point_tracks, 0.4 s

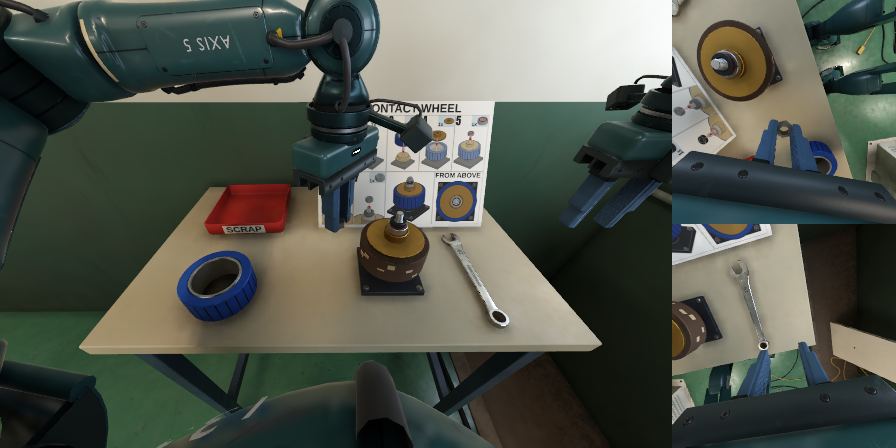R 355 -10 313, 0 77 64, 100 0 0, 40. L 3 -9 331, -1 77 64, -60 51 -62, 18. Base. Head 8 40. Camera 383, 0 -77 -64
0: (671.1, 126.5, 0.236)
1: (567.1, 215.9, 0.314)
2: (610.2, 215.8, 0.313)
10: (338.1, 133.9, 0.255)
11: (328.9, 223.5, 0.319)
12: (344.4, 210.8, 0.343)
base: (0.000, 0.000, 0.000)
head: (0.142, 0.698)

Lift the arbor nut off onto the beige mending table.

0: (671.3, 126.7, 0.236)
1: (567.2, 216.1, 0.314)
2: (610.3, 216.0, 0.313)
10: (317.6, 142.8, 0.252)
11: (310.4, 226.9, 0.324)
12: (331.7, 222.2, 0.332)
